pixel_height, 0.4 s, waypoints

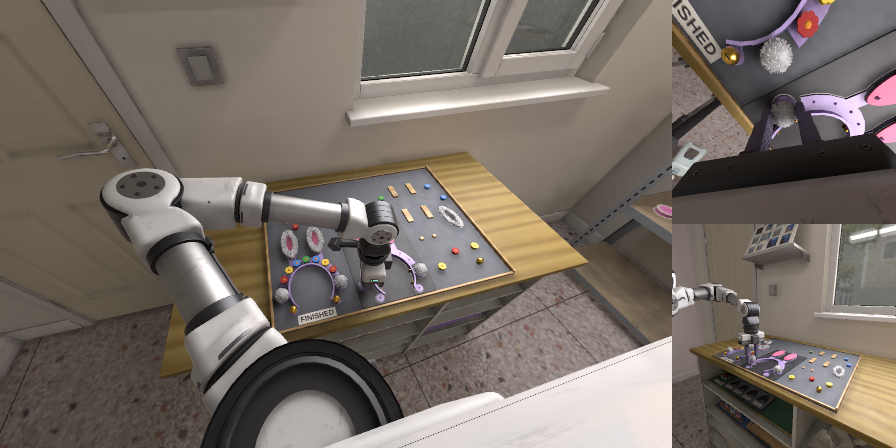R 80 560 295, 0 100 0, -1 0 100, 32. Base. Camera 598, 0 75 66, 100 0 0

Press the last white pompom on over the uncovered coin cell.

R365281026500503500477 B500500500
